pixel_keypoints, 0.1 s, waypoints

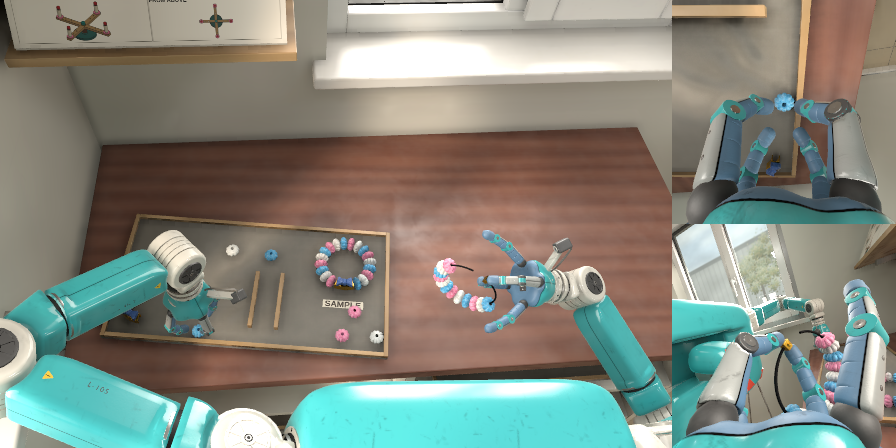R 250 93 991, -87 -11 -48, -49 15 86, 6, tips 0 -9 123, 76 0 122, 0 10 123, -76 0 122. L -255 175 1107, -5 57 82, 66 64 -40, 32, tips 0 23 123, 23 0 123, 0 -23 122, -23 0 123. Base. Camera 1080, 4 -57 -82

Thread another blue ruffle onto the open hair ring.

R703590500656582503646584498t500507496i499500500m500491496r501500500 L350593500367654501353627499t500500500i501500500m500500500r500500500 B500500500
